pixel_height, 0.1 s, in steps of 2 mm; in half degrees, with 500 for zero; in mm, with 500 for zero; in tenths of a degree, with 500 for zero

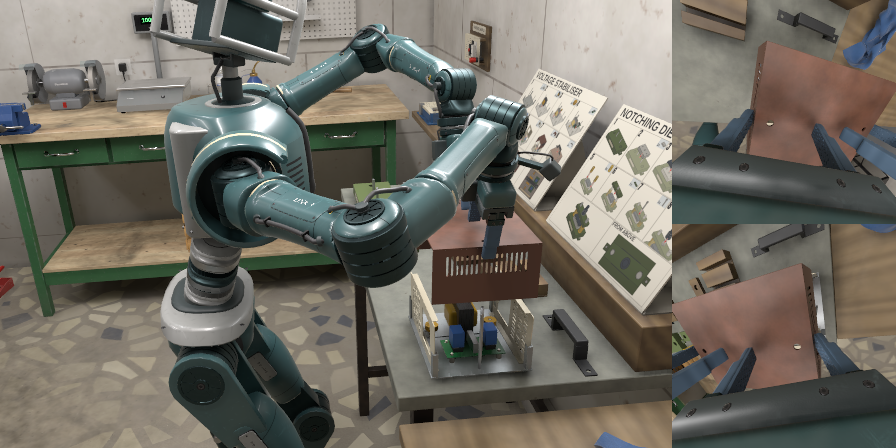R 219 423 958, -2 95 30, 7 30 -95, 82. L 210 423 1103, 2 96 -28, 8 -28 -96, 82. Base. Camera 1524, -2 38 92, 100 4 0

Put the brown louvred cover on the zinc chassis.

R481239544505499500498 L462210545494499499498 B500500500
